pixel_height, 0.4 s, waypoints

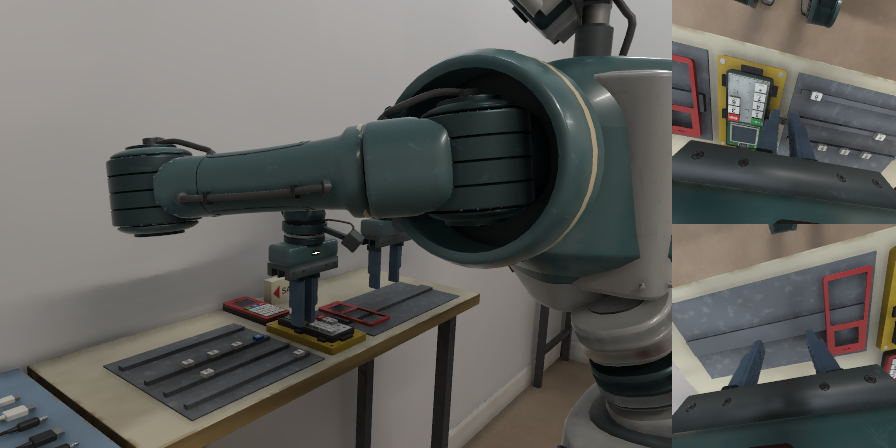R 102 282 1009, 0 100 0, -64 0 -77, 55. L -45 289 802, 0 100 0, -65 0 -76, 14. Base. Camera 341, 0 17 99, 100 -2 0

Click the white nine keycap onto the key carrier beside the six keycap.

R383278059 L338311047500500500496 B500500500
